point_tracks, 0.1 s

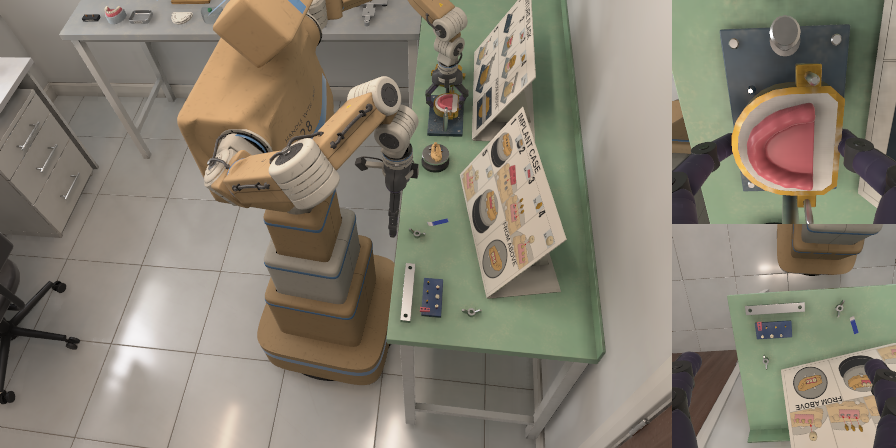R 140 -46 1235, 12 56 82, 25 -82 52, 126, tips 0 -74 146, 0 74 147. L 354 -388 1824, 12 56 82, 98 6 -18, 73, tips 0 47 146, 0 -43 147. Base. Camera 1384, -12 -56 -82
0: (397.2, 167.2, 1.137)
1: (392.1, 229.7, 1.198)
2: (405.1, 176.3, 1.273)
3: (0.000, -0.074, 0.146)
4: (0.000, 0.074, 0.147)
10: (446.4, 74.4, 1.726)
11: (459.3, 103.4, 1.816)
12: (430.1, 102.8, 1.833)
13: (0.000, 0.047, 0.146)
14: (0.000, -0.043, 0.147)
base: (0.000, 0.000, 0.000)

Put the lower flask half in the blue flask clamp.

0: (397.0, 167.4, 1.137)
1: (391.9, 229.8, 1.198)
2: (405.0, 176.4, 1.273)
10: (446.0, 77.2, 1.735)
11: (456.8, 105.8, 1.826)
12: (432.4, 105.4, 1.841)
13: (0.000, 0.012, 0.138)
14: (0.000, 0.005, 0.131)
